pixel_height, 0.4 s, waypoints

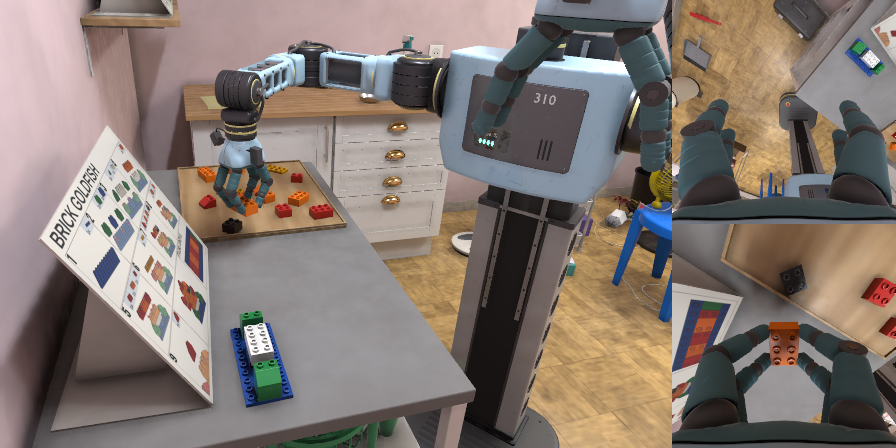R -167 409 901, 0 100 0, 66 0 75, 25, tips 19 -20 130, 19 21 131, -19 21 131, -19 -21 131. L 197 106 400, 0 100 0, -80 0 60, 112, tips 19 66 131, 19 -66 131, -19 -66 131, -19 66 131. Base. Camera 511, 2 45 89, 100 -4 0

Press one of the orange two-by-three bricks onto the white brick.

R249236116500529500485t500518493i500470485m500471486r500530485 L567130406500500500500 B500500500
